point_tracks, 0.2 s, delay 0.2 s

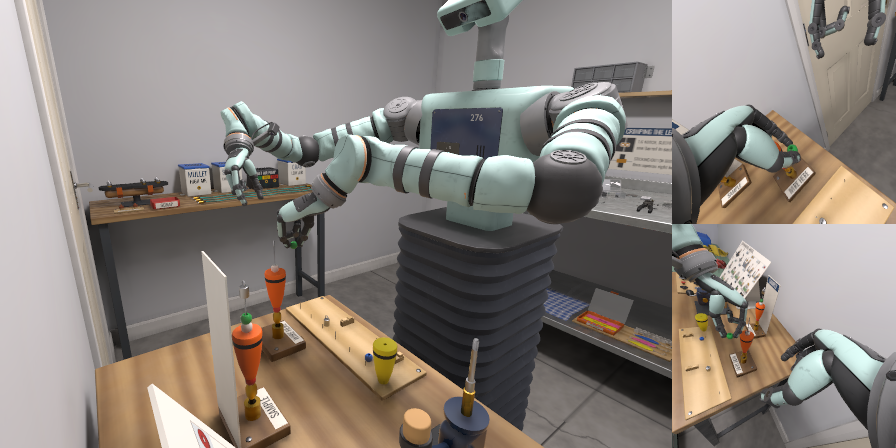R -180 -56 753, 39 91 11, -35 26 -90, 32, tips 13 9 105, 13 70 106, 5 36 62. L -81 35 665, -13 80 59, 94 -9 32, 4, tips 13 -27 105, 14 -49 106, 6 -37 56. Base. Camera 407, 1 -96 -28
0: (226.7, 143.6, 0.739)
1: (257.2, 194.2, 0.776)
2: (243.5, 198.9, 0.729)
3: (0.013, 0.009, 0.105)
4: (0.013, 0.070, 0.106)
5: (0.005, 0.036, 0.062)
10: (296.0, 186.8, 0.594)
11: (298.3, 240.7, 0.669)
12: (286.0, 242.0, 0.661)
13: (0.013, -0.027, 0.105)
14: (0.014, -0.049, 0.106)
15: (0.006, -0.037, 0.056)
base: (0.000, 0.000, 0.000)

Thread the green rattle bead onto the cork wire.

0: (226.7, 143.6, 0.739)
1: (257.2, 194.3, 0.776)
2: (243.4, 199.0, 0.729)
3: (0.013, 0.008, 0.105)
5: (0.005, 0.037, 0.062)
10: (277.1, 161.1, 0.537)
11: (280.8, 223.3, 0.611)
12: (269.2, 224.3, 0.605)
13: (0.013, -0.032, 0.103)
14: (0.014, -0.044, 0.104)
15: (0.006, -0.037, 0.057)
